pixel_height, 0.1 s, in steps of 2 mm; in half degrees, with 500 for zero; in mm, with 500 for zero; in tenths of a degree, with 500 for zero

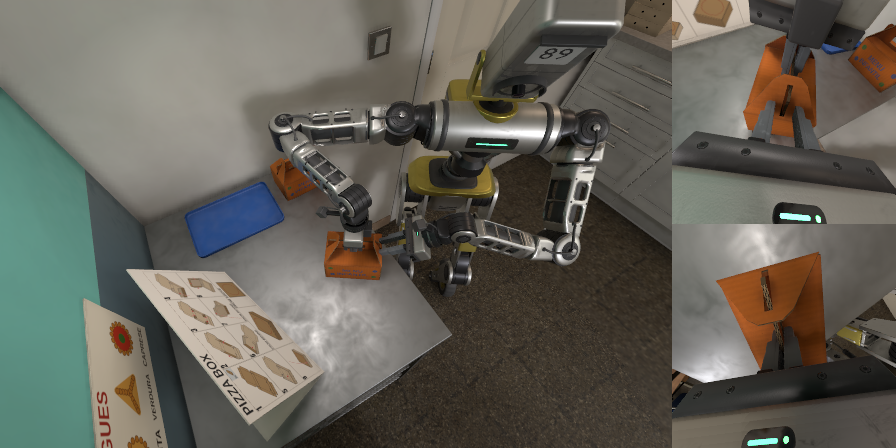R 21 750 425, 0 100 0, 8 0 100, 4. L 105 738 417, -84 53 7, 9 0 100, 26. Base. Camera 1696, -3 83 56, 100 4 0

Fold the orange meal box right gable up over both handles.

R353246472500500500502 L380245480499500490500 B500500500
